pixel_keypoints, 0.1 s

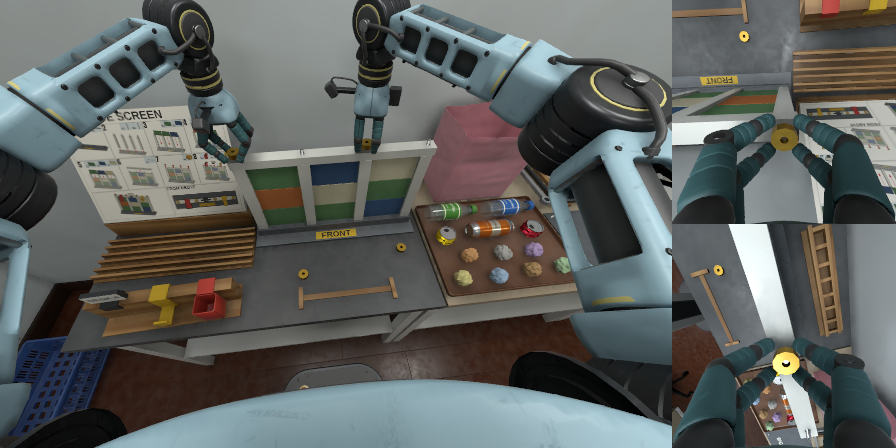R 70 -186 542, 0 57 82, 13 -81 57, 17, tips 18 -17 131, 19 17 131, -19 17 131, -19 -17 131. L -227 -159 523, -1 57 82, -100 5 -4, 18, tips 18 17 131, 19 -17 131, -19 -17 131, -19 17 131. Base. Head -6 55. Camera 660, 0 -58 -82

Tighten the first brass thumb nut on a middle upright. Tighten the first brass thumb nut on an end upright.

R536296502533383507526372496t500503500i500497500m500497500r500503500 L374309502390396492404387511t500497500i500503500m500503500r500497500 B500500500
